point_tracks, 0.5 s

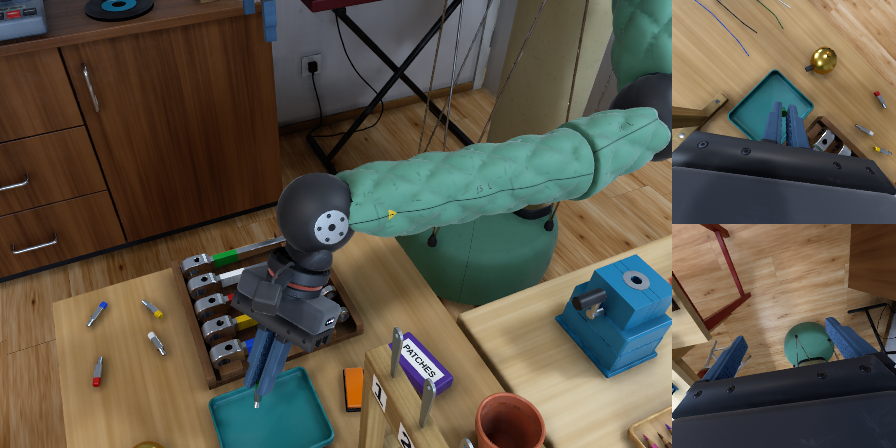R -137 -364 1020, -1 72 70, -40 -64 66, 110. L -88 180 661, -33 92 23, -82 -40 40, 8. Camera 672, 1 -72 -69
0: (251.9, -51.9, 0.937)
1: (270.2, 34.3, 0.978)
2: (247.4, 4.8, 1.063)
10: (291.3, 286.0, 0.632)
11: (249.8, 372.4, 0.666)
12: (268.5, 384.7, 0.655)

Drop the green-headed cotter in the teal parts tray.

0: (251.7, -51.9, 0.937)
1: (270.1, 34.3, 0.978)
2: (247.2, 4.9, 1.063)
10: (298.6, 312.5, 0.645)
11: (260.1, 397.7, 0.677)
12: (273.5, 406.7, 0.669)
